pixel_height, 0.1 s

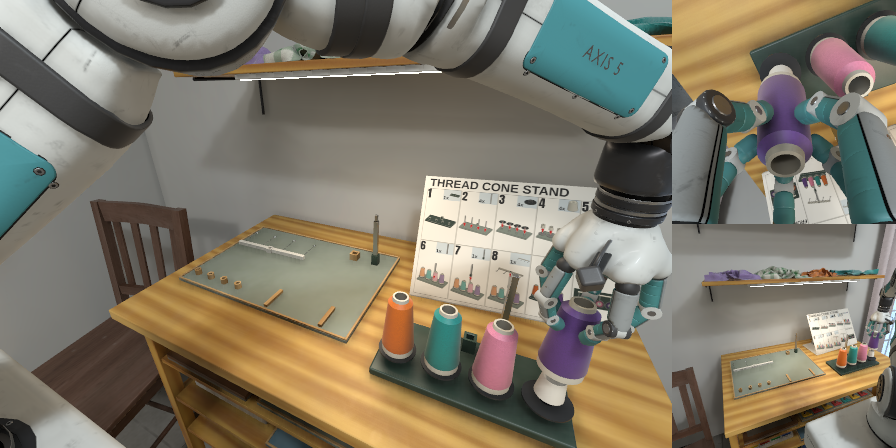R 307 290 313, 1 100 6, 21 -6 98, 40, tips 0 -28 147, 26 -8 147, 16 22 148, -17 23 146, -26 -8 147. Base. Camera 490, -1 42 91, 100 3 0

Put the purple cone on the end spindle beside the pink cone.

R573328181501500500485t500509496i487504494m490486493r508491495l514505493 B500500500
